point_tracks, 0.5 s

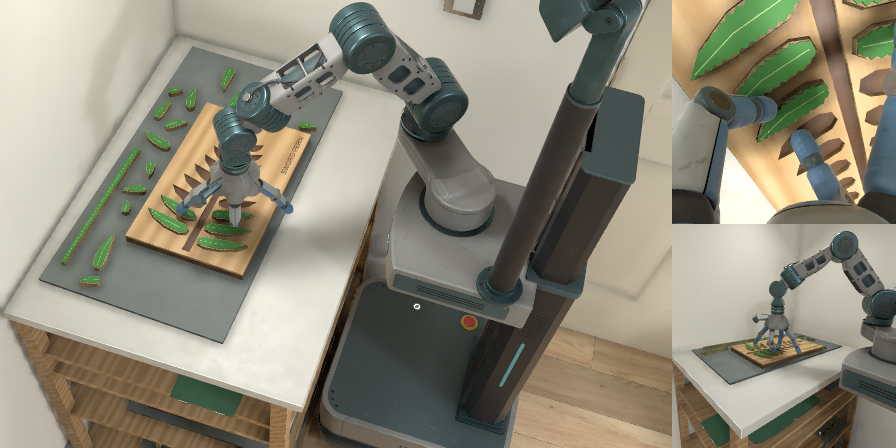R -212 -29 1773, -10 54 83, -7 -84 54, 25, tips 0 -22 158, 112 0 148, 0 22 158, -111 0 148. Base. Camera 1491, 8 -58 -81
0: (233.9, 175.3, 1.673)
1: (234.2, 218.1, 1.761)
2: (234.1, 200.3, 1.785)
3: (0.000, -0.022, 0.158)
4: (0.112, 0.000, 0.148)
5: (0.000, 0.022, 0.158)
6: (-0.111, 0.000, 0.148)
base: (0.000, 0.000, 0.000)

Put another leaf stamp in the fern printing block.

0: (233.9, 173.2, 1.667)
1: (234.1, 216.1, 1.755)
2: (234.1, 198.4, 1.779)
4: (0.124, 0.000, 0.138)
5: (0.000, 0.021, 0.158)
6: (-0.123, 0.000, 0.139)
